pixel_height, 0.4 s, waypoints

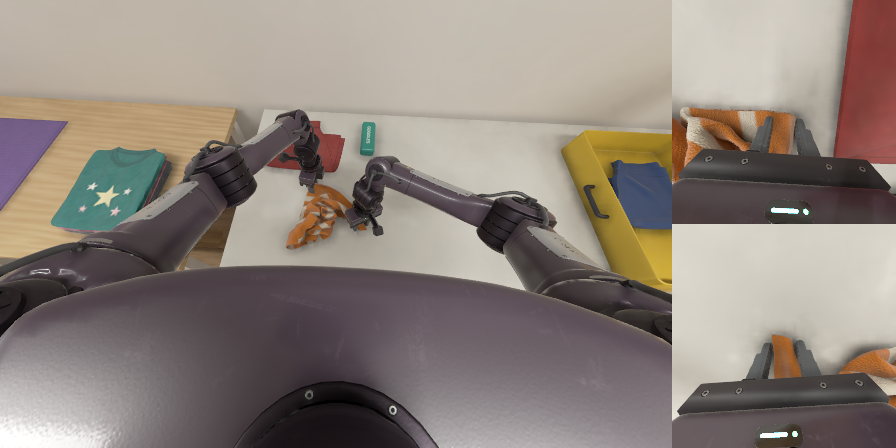R 86 723 316, 0 100 0, -90 0 -45, 35. L -86 720 476, 0 100 0, 25 0 97, 31. Base. Head 3 66. Camera 735, 0 91 41, 100 0 0

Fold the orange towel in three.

R359224010500500500495 L313185013500500499492 B500500500
